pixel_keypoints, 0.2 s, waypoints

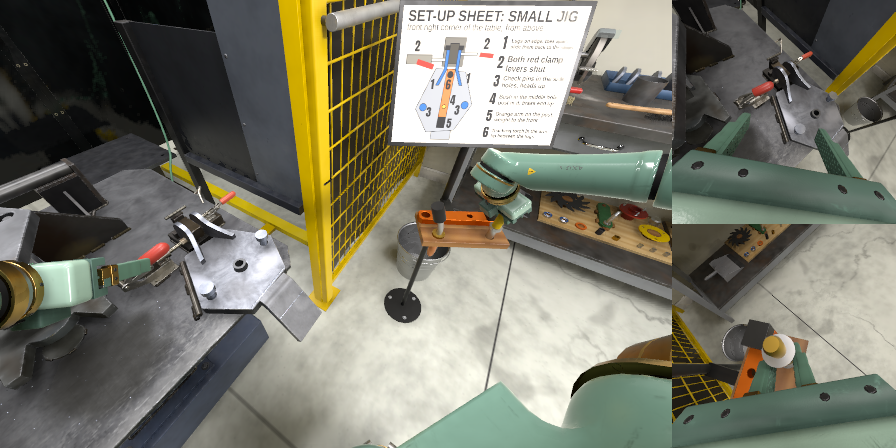R 424 -22 645, 54 39 75, 40 66 -63, 21. L -345 68 383, -9 -1 100, 99 -8 9, 90. Base. Head -24 46. Camera 559, 0 -70 -72

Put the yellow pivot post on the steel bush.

R665438462662469464673481473 L178597500 B500500500
